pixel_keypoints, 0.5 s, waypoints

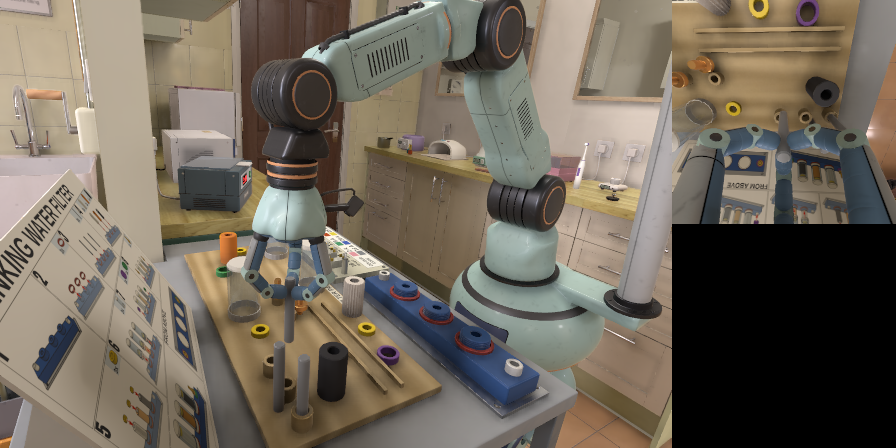R -61 94 499, -6 95 32, -2 31 -95, 9, tips 0 -13 132, 11 6 132, -10 6 132. Base. Camera 382, 6 -95 -31

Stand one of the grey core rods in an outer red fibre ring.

R596454564584574550586583569t500505497i494497496m506497496 B500500500
